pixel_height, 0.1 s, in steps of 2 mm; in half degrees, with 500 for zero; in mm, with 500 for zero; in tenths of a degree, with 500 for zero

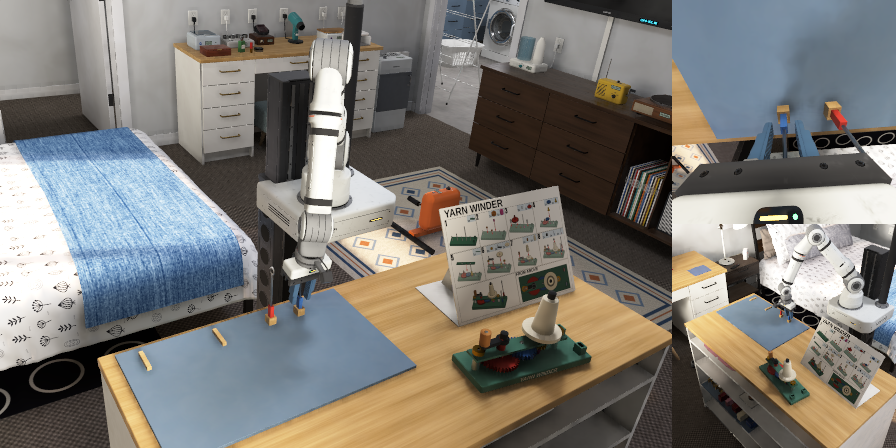R -21 890 1283, -12 98 17, -83 -1 -56, 31. Base. Camera 1811, 4 47 88, 100 -8 0

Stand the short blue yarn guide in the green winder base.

R299295460500500500469 B500500500
